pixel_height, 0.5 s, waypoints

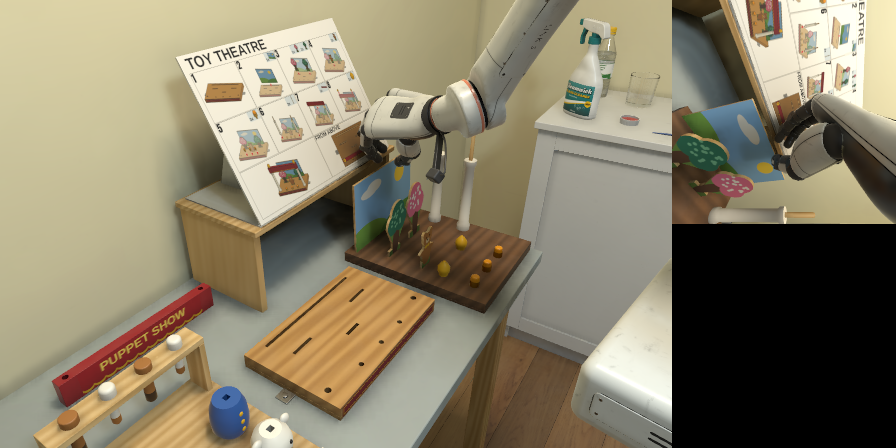R 102 428 1006, 7 74 66, -89 -25 38, 22, tips 21 45 177, 33 88 178, 9 88 178, -14 57 94, -30 55 85. Base. Camera 610, -1 50 86, 100 2 0

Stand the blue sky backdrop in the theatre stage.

R387156178500499500501t501500500i501500501m500500500r500500499l500500500
